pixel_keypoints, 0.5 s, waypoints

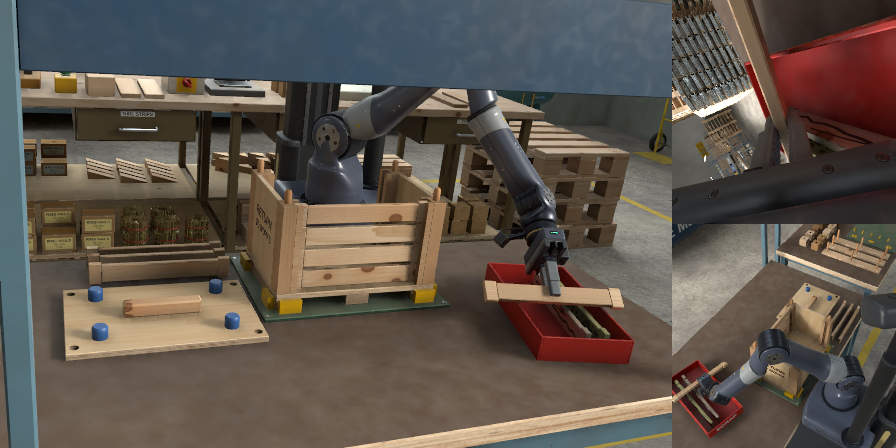R 430 137 1412, 0 82 -58, -13 57 81, 11. Base. Camera 635, 10 -93 -34

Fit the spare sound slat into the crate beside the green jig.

R669394476678471493673478489 B500500500
